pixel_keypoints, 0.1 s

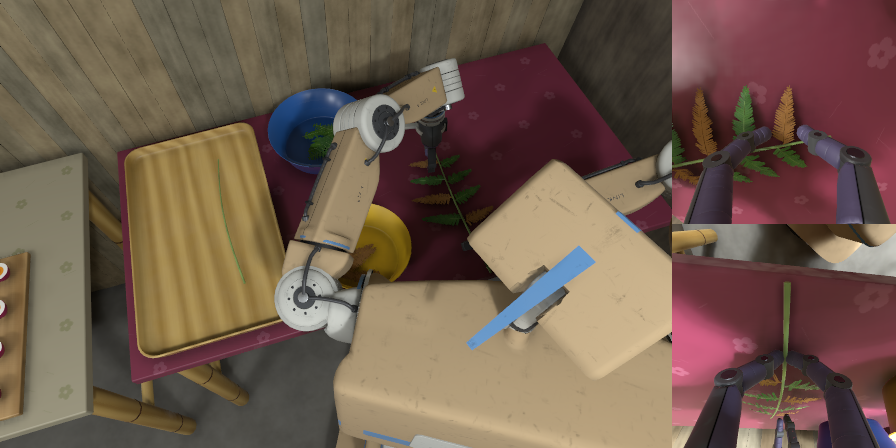R 312 38 1023, -9 9 99, -94 31 -11, 0, tips 0 -7 146, 0 9 146. L 228 -159 1118, 16 50 85, -1 -86 51, 28, tips 0 23 146, 0 -22 147. Base. Camera 949, -6 -48 -88

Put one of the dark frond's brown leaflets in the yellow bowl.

R661519500t500506497i500489495 L592358513590397510592416514t500500500 B500500500
